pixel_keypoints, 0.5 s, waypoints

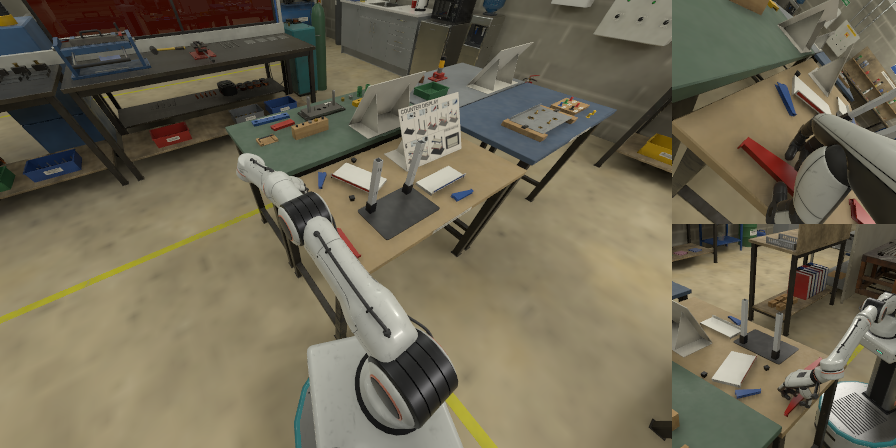R -184 -81 1060, 9 73 67, 77 -48 41, 25, tips 24 34 154, 24 99 156, 9 62 105, -14 57 94, -31 55 84. Base. Head -11 49. Camera 756, 0 -65 -76

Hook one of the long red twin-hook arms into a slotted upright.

R453439503454476503463470503t500500500i500500500m500500500r500500500l501500500 B500500500
